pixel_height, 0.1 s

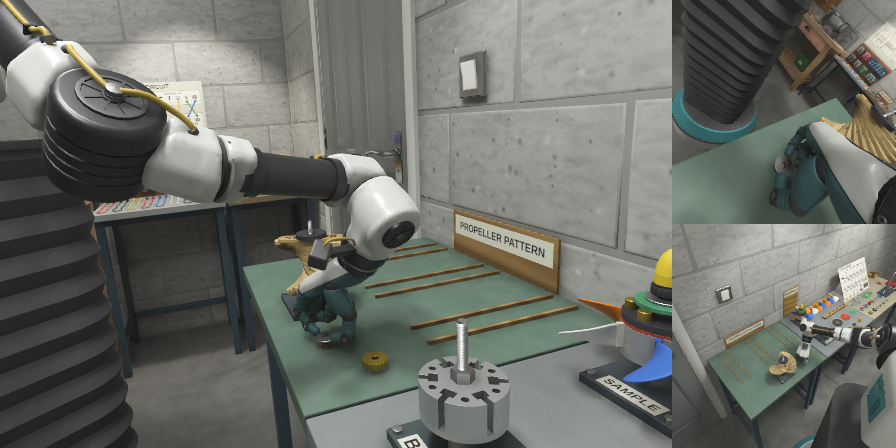R -36 312 600, 0 100 0, -74 0 67, 15, tips 17 26 107, 17 67 108, 7 44 67, -10 41 60, -21 40 54. Base. Camera 322, -2 22 97, 100 7 0

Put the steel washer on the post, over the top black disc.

R324325033500500500486t500502499i500495498m500500501r500500500l501500500 B500500500
